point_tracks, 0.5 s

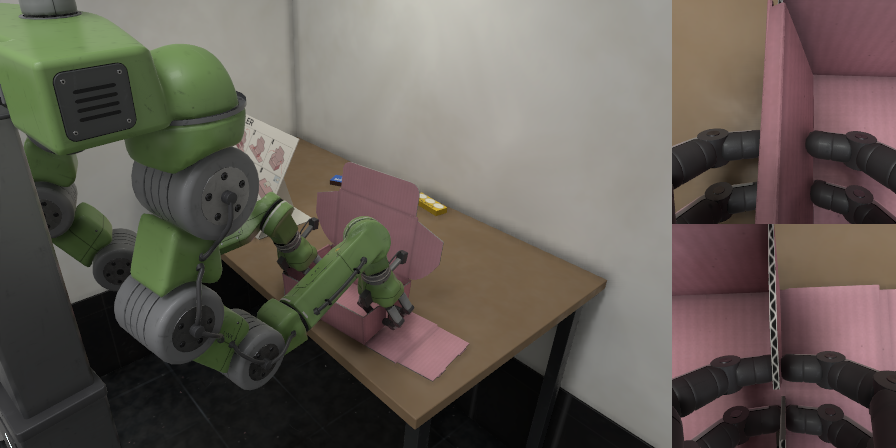R 115 202 1149, 23 69 69, 74 33 -58, 0, tips 18 -10 129, 18 5 130, -18 6 130, -18 -8 130. L -60 129 1285, 29 59 75, 76 34 -56, 21, tips 19 20 130, 18 -17 129, -18 -17 129, -18 25 132. Base. Camera 1541, 0 -87 -49
0: (378.1, 282.2, 1.067)
1: (384.3, 314.0, 1.155)
2: (391.7, 318.0, 1.143)
3: (0.018, -0.010, 0.129)
4: (0.018, 0.005, 0.130)
5: (-0.018, 0.006, 0.130)
6: (-0.018, -0.008, 0.130)
10: (293.1, 248.7, 1.195)
11: (316.7, 279.3, 1.274)
12: (304.4, 272.6, 1.297)
13: (0.019, 0.020, 0.130)
14: (0.018, -0.017, 0.129)
15: (-0.018, -0.017, 0.129)
16: (-0.018, 0.025, 0.132)
base: (0.000, 0.000, 0.000)

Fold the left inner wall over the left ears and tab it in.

0: (378.0, 286.4, 1.072)
1: (383.7, 318.2, 1.160)
2: (391.0, 322.2, 1.148)
3: (0.018, 0.003, 0.121)
4: (0.018, -0.015, 0.116)
5: (-0.018, -0.015, 0.113)
6: (-0.018, 0.015, 0.113)
10: (295.5, 247.6, 1.200)
11: (316.4, 282.0, 1.273)
12: (303.5, 274.8, 1.298)
13: (0.019, 0.020, 0.129)
14: (0.018, -0.019, 0.129)
15: (-0.018, -0.020, 0.130)
16: (-0.018, 0.024, 0.131)
